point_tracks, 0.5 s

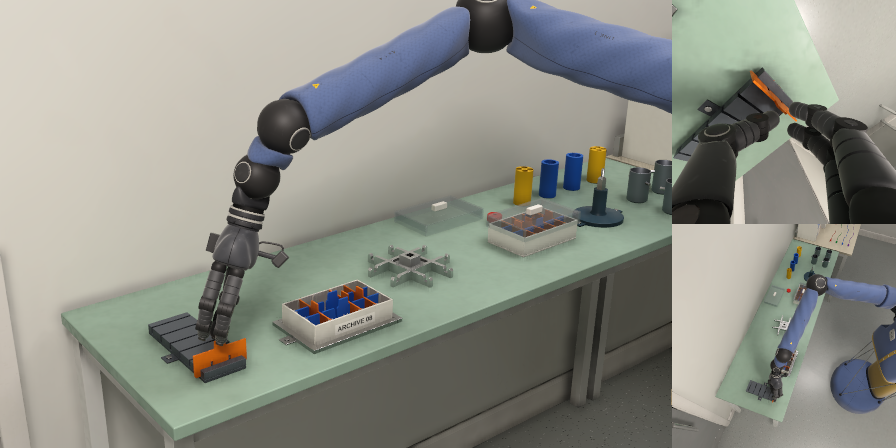R -200 174 1484, -27 96 6, -7 4 -100, 10, tips 0 -17 176, 15 16 178, -15 16 178. Base. Camera 794, -1 -93 -37
0: (233.5, 258.5, 1.477)
1: (216.7, 326.4, 1.499)
2: (213.0, 329.2, 1.468)
3: (0.000, -0.017, 0.176)
4: (0.015, 0.016, 0.178)
5: (-0.015, 0.016, 0.178)
base: (0.000, 0.000, 0.000)

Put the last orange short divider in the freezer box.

0: (234.3, 264.0, 1.481)
1: (217.1, 331.5, 1.503)
2: (213.5, 334.4, 1.473)
base: (0.000, 0.000, 0.001)
